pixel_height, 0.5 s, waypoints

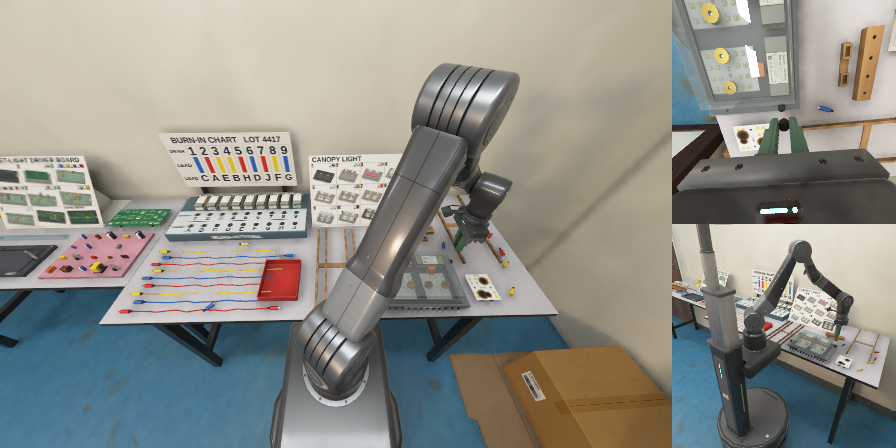R 404 574 476, 0 100 1, -1 -1 100, 14. Base. Head 0 45. Camera 709, 0 71 71, 100 0 0

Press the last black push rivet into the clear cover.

R470276118499501500493 B500500500
